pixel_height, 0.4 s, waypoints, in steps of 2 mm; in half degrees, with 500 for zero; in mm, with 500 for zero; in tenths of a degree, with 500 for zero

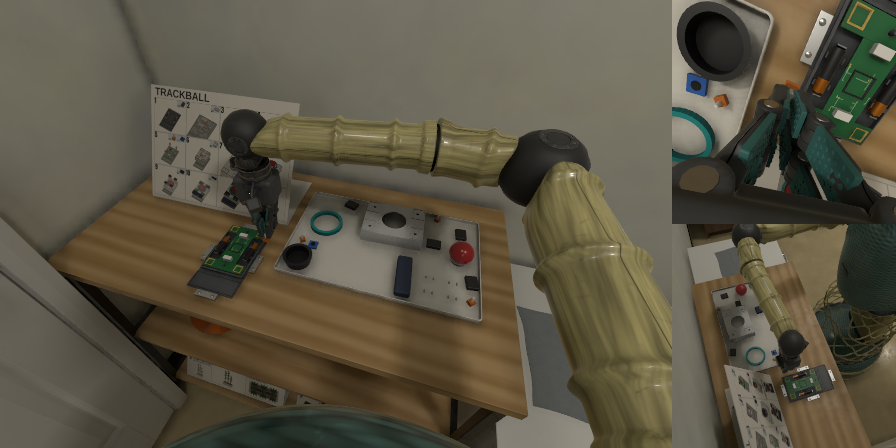R -158 506 508, 1 100 1, -98 1 21, 4. Base. Camera 1375, 0 70 71, 100 0 0

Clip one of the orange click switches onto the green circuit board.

R239245432500500500496 B500500500
